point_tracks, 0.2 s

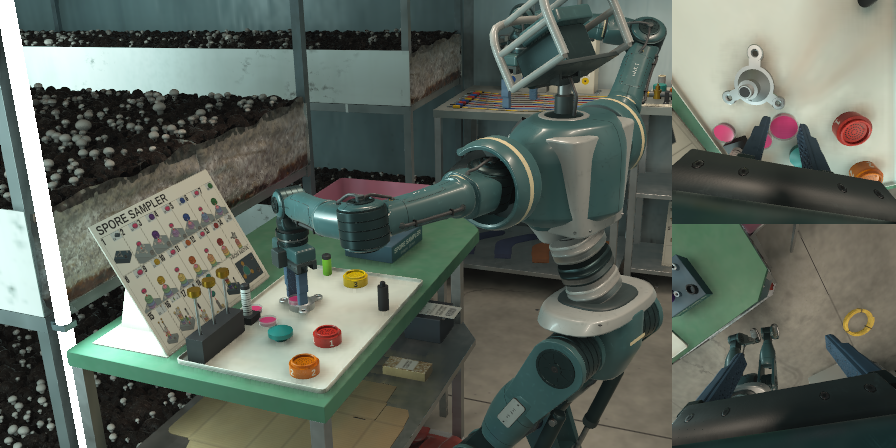R 478 -324 2152, 6 94 34, 72 -27 64, 110. L -83 151 1759, 5 94 34, 51 27 -82, 38. Base. Camera 1653, -6 -94 -34
0: (520.2, 51.3, 2.111)
1: (504.6, 102.5, 2.110)
2: (533.4, 93.7, 2.193)
10: (292.0, 241.5, 1.718)
11: (302.7, 298.8, 1.735)
12: (289.7, 289.6, 1.783)
base: (0.000, 0.000, 0.000)

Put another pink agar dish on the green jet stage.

0: (520.2, 51.3, 2.112)
1: (504.6, 102.5, 2.110)
2: (533.4, 93.7, 2.194)
10: (301.7, 222.7, 1.746)
11: (312.5, 279.0, 1.765)
12: (298.6, 271.1, 1.809)
